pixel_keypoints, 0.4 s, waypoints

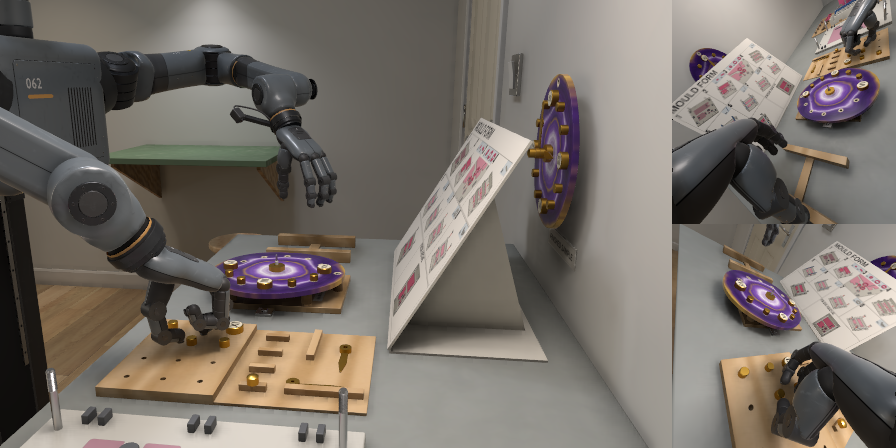R -175 142 679, -1 97 25, 84 -13 52, 9, tips 17 29 107, 25 64 109, 6 43 75, -13 40 66. L -72 -56 1080, -1 97 25, -68 -19 71, 82, tips 17 3 124, 28 -96 124, 6 -96 125, -17 -96 121. Base. Camera 313, 0 -97 -25

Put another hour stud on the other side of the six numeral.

R352535503345679501371669504t500500500i500500500m500500500r500500500 L462364500t500499500i500500500m500500500r500500500 B500500500
